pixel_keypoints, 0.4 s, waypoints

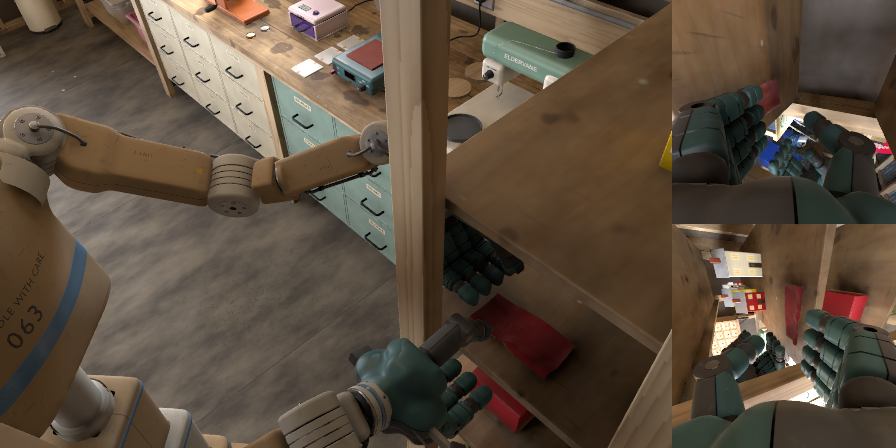R 179 184 825, 75 -18 64, -23 83 50, 57, tips 0 -43 181, 43 40 183, 14 40 183, -14 40 183, -43 40 183. L 246 68 919, 61 76 -21, 17 -39 -91, 57, tips 0 43 181, 43 -40 183, 14 -40 183, -14 -40 183, -43 -40 183. Camera 2055, -11 -68 -73

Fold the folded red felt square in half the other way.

R571742499638664497618727500t500500500i500499500m500501500r500499500l500500500 L638529463703611466680630464t500499500i500499500m500499500r500499500l500499500
